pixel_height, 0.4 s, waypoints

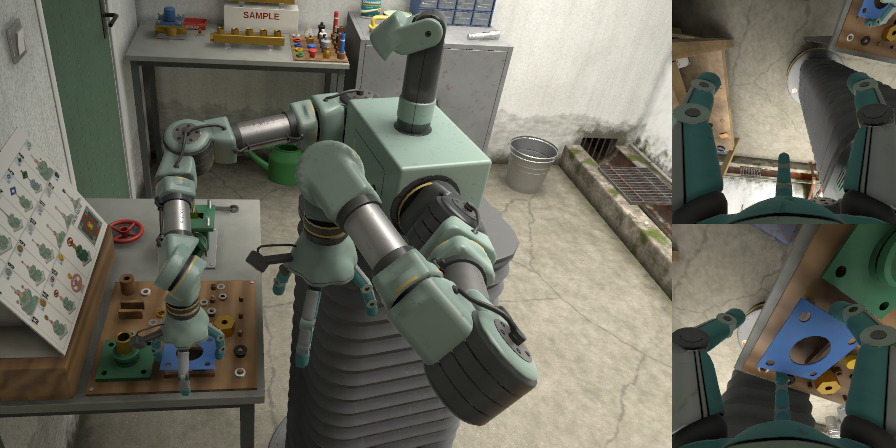R -212 921 797, 0 100 0, -12 0 99, 107, tips 0 -57 148, 58 29 147, -57 28 147. L 26 602 626, 0 100 0, -73 0 68, 142, tips 0 82 147, 71 -41 147, -71 -41 147. Base. Camera 967, 5 57 82, 100 -9 0

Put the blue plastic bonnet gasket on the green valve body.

R187296124505500500485t500500500i487497501m513497501 L317315365 B500500500
